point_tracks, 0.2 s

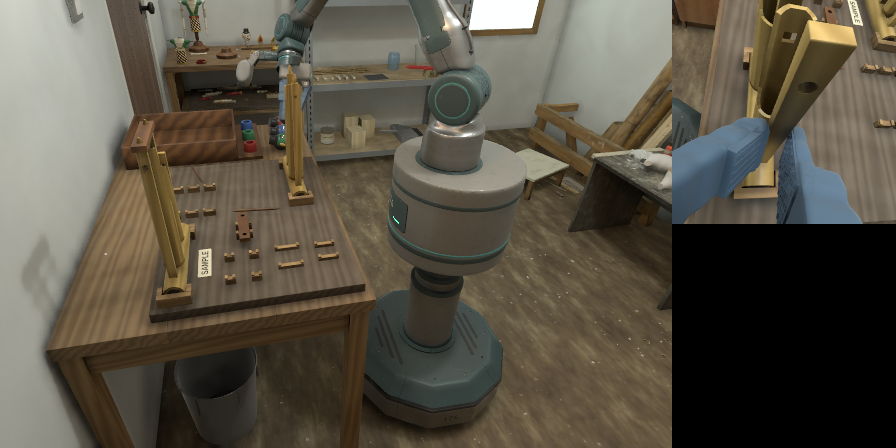R -133 -282 1166, -5 99 -14, -100 -5 -1, 13. Base. Camera 1356, 2 -83 -56
0: (288.0, 74.5, 1.183)
1: (291.4, 117.3, 1.166)
2: (278.9, 116.7, 1.166)
base: (0.000, 0.000, 0.000)

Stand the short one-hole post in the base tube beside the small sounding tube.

0: (288.1, 76.5, 1.186)
1: (290.9, 119.1, 1.169)
2: (279.7, 118.6, 1.169)
